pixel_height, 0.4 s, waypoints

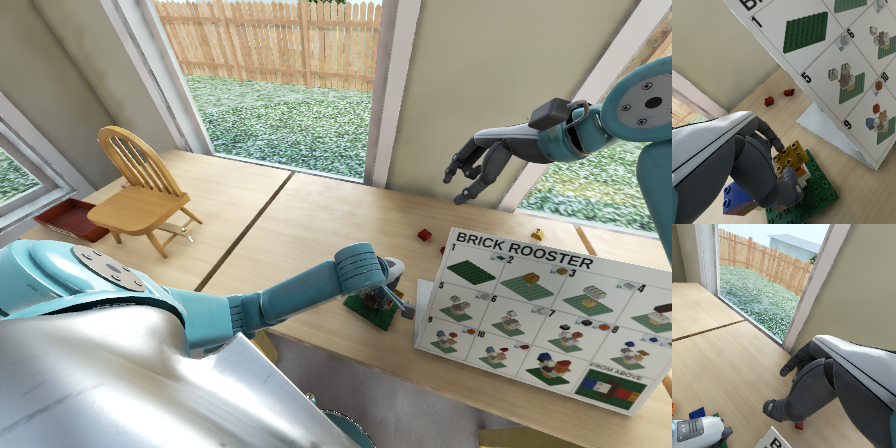R 210 239 323, -37 93 1, 2 0 100, 27, tips 15 18 125, 16 75 126, 6 43 74. L 128 499 250, 11 99 -12, -55 -4 -84, 16, tips 17 -24 107, 17 -66 109, 6 -45 62. Base. Head 36 46. Camera 585, 0 72 69, 100 0 0

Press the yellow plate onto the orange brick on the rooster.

R454185346500500500499t500500500m500500499 L389292087500499500485t499494496i502512495m500500500 B500500500
